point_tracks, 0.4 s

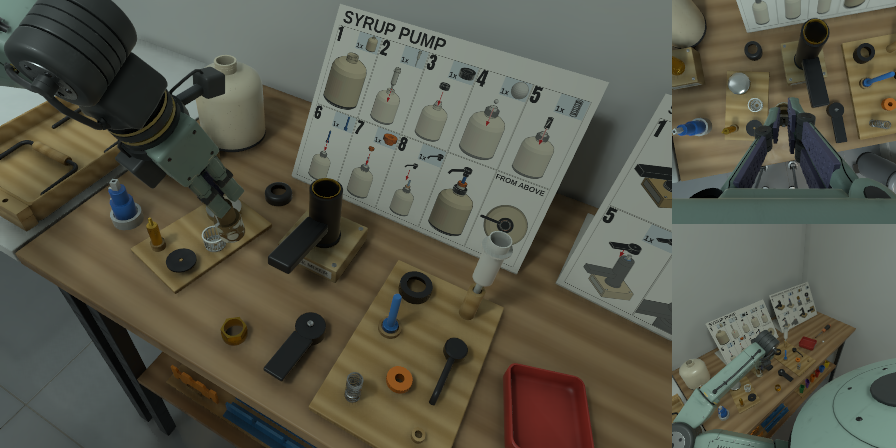R -142 -38 579, 23 40 89, 76 50 -42, 9. Camera 589, 5 -68 -73
0: (163.9, 136.6, 0.473)
1: (209.9, 186.3, 0.585)
2: (225.8, 197.7, 0.573)

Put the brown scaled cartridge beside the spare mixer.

0: (163.6, 201.0, 0.526)
1: (208.6, 236.6, 0.636)
2: (218.6, 244.7, 0.628)
